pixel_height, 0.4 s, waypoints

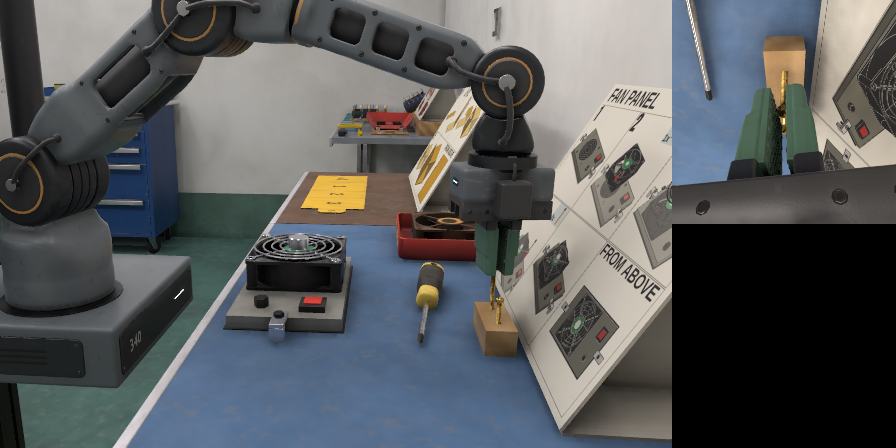R 173 204 640, 0 100 0, 100 0 9, 8. Base. Camera 288, 0 25 97, 100 -1 0

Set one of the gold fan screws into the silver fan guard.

R493252092500500500492 B500500500
